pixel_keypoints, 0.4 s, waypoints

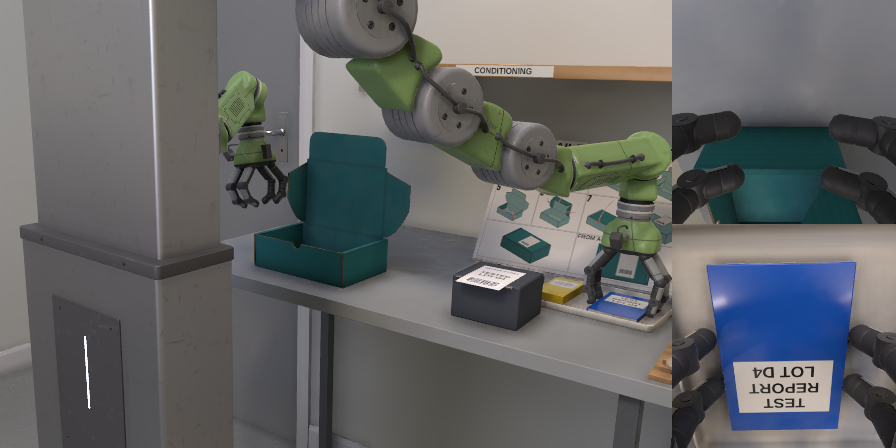R 511 135 1222, -3 98 22, -77 -16 61, 85, tips 19 -51 148, 18 50 148, -18 49 148, -18 -51 148. L -167 -40 1537, 12 99 11, 63 -16 76, 49, tips 18 33 131, 18 -33 131, -18 -32 131, -18 32 132. Base. Camera 1211, 2 -98 -22

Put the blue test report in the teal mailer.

R792518500819628496750604505t500494499i500511498m500509498r500491498 L417392500434469498414475501t500500500i500500500m500500500r500499500 B500500500
